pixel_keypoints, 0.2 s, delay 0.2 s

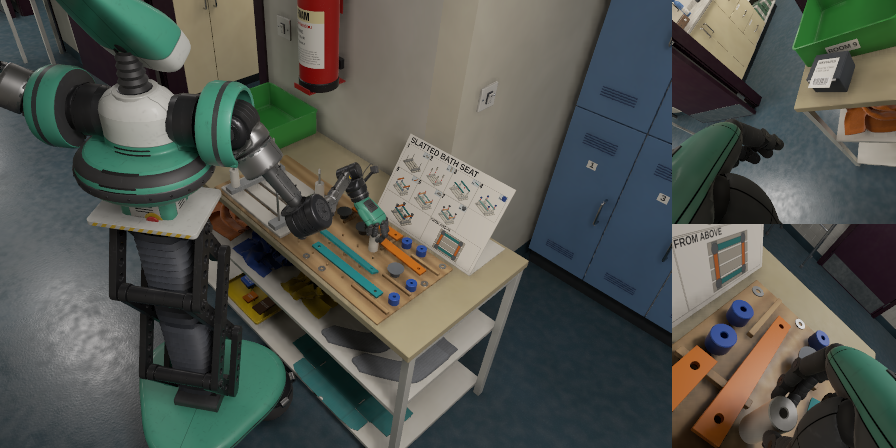R 122 35 1736, -2 76 65, 73 45 -51, 24, tips 15 28 124, 24 68 125, 7 66 125, -10 40 62, -21 39 56. L -768 -309 1719, -1 77 64, -17 63 -76, 96, tips 15 12 123, 21 -106 124, 4 -106 125, -13 -107 122, -28 -104 102. Base. Camera 1220, 2 -76 -65

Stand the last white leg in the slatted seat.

R541456485535498484541504488t500508499i500495499m500496499r500500496l500500497 L247301500 B500500500
